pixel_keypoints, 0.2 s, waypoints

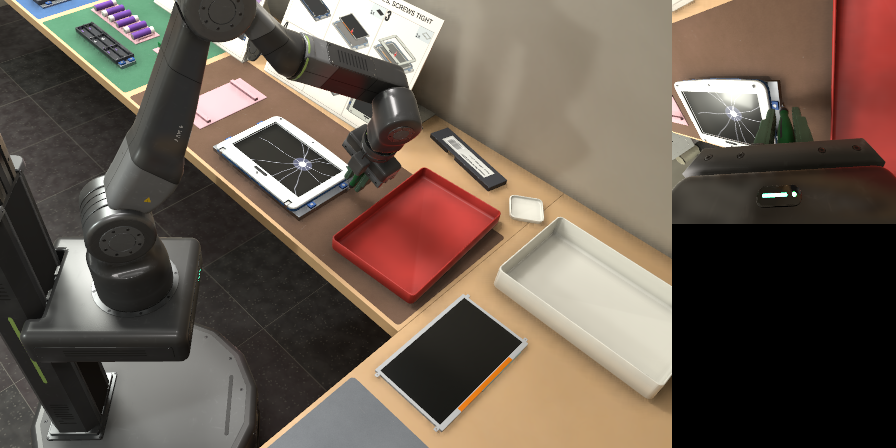R 40 -90 1263, -30 42 86, 62 77 -17, 23. Base. Camera 900, 5 -69 -72

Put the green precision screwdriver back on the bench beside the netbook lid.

R546369471518406473531430473 B500500500
